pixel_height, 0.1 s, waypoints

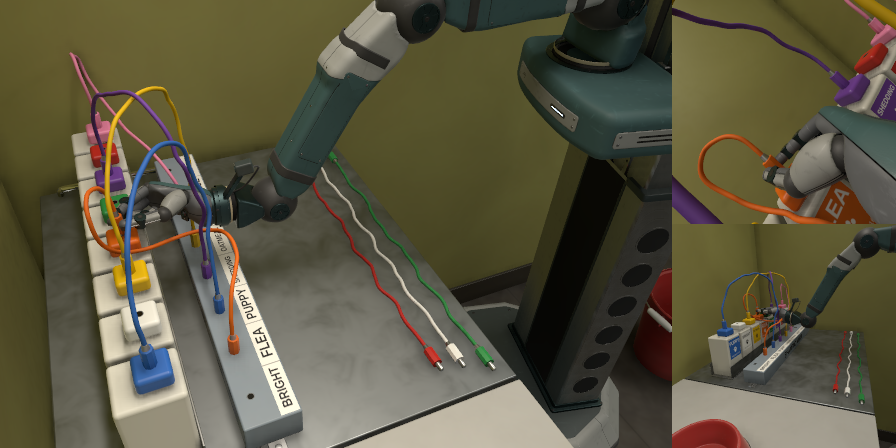R -300 535 648, -54 -10 -83, -84 -2 55, 1, tips 20 35 124, 16 58 125, 7 45 62. Base. Camera 726, 1 64 77, 100 -1 0

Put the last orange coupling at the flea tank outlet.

R121221193501500498499t498523490i505476489m500500500 B500500500
